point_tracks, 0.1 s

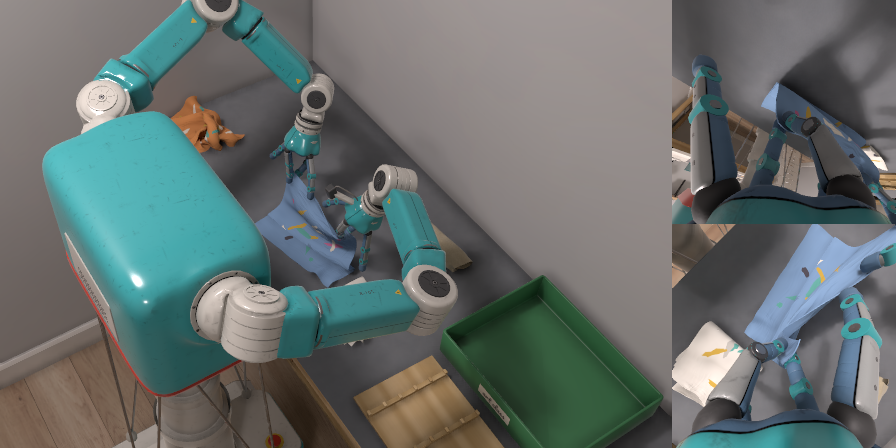R 15 21 1801, -47 46 75, 75 -24 61, 0, tips 0 -4 124, 76 0 122, 0 6 128, -85 0 118. L -99 -107 1915, -28 81 52, 78 -12 62, 0, tips 0 7 125, 85 0 117, 0 -5 127, -75 0 122. Base. Camera 1484, 2 -65 -76
0: (370.1, 205.9, 1.711)
1: (338.6, 234.0, 1.795)
2: (345.6, 231.7, 1.807)
3: (0.000, -0.004, 0.124)
4: (0.076, 0.000, 0.122)
5: (0.000, 0.006, 0.128)
6: (-0.085, 0.000, 0.118)
10: (305.3, 130.2, 1.853)
11: (294.9, 175.6, 1.921)
12: (287.8, 176.4, 1.909)
13: (0.000, 0.007, 0.125)
14: (0.085, 0.000, 0.117)
15: (0.000, -0.005, 0.127)
16: (-0.075, 0.000, 0.122)
base: (0.000, 0.000, 0.000)

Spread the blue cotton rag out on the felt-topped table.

0: (375.7, 206.4, 1.731)
1: (345.1, 235.3, 1.814)
2: (352.0, 233.1, 1.827)
3: (0.000, 0.016, 0.111)
5: (0.000, -0.029, 0.105)
6: (-0.085, 0.000, 0.117)
10: (312.9, 132.9, 1.874)
11: (301.9, 177.9, 1.941)
12: (294.8, 178.6, 1.929)
13: (0.000, -0.016, 0.111)
14: (0.085, 0.000, 0.118)
15: (0.000, 0.029, 0.104)
